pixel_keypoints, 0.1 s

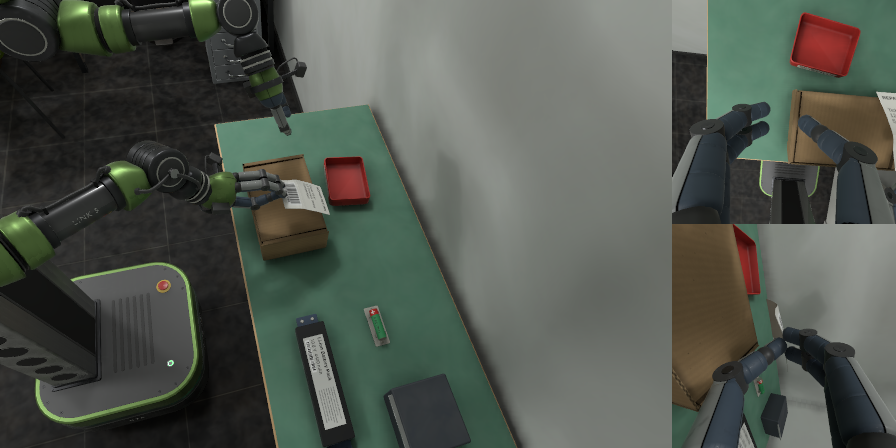R -117 -64 853, 89 -4 46, 36 -55 -76, 0, tips 0 -5 145, 12 7 147, -12 8 146. L -114 -226 943, 19 42 89, 28 84 -46, 30, tips 0 24 146, 12 -23 147, -12 -23 146. Base. Camera 876, 10 -51 -86

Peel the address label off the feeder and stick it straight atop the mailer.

R375429528434434526436425527t500509496i500491495m500492497 L429288500450360498445331502t500500500i500499500m500500500 B500500500
